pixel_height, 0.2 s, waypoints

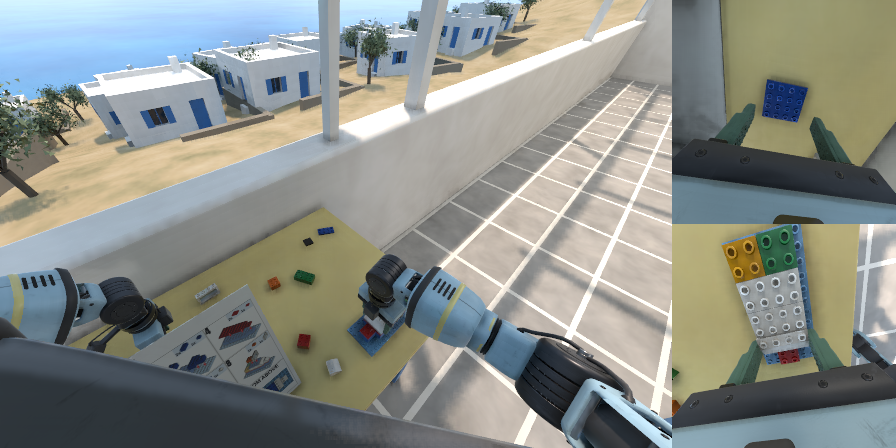R 111 663 318, 0 100 0, 67 0 -74, 62. L -432 663 260, 1 100 1, -63 0 78, 77. Base. Head 10 44. Camera 717, 0 69 72, 100 0 0

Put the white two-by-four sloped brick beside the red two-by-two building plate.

R376319052500500500490 L167340054 B500500500
